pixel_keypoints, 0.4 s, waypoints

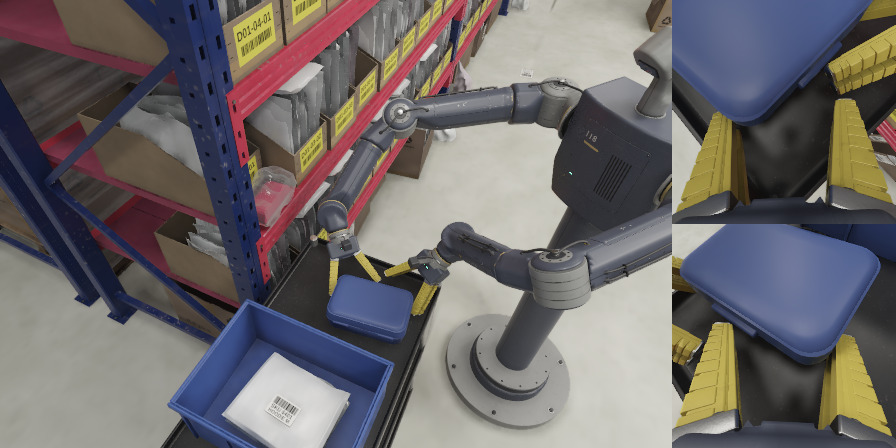R 58 193 1317, 29 96 -6, -96 29 -1, 110. L 190 206 1307, -60 67 43, -47 -74 49, 110. Camera 1959, -1 -69 -72

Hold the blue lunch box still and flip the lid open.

R505534518532585511497598504 L592563500553576499578630499
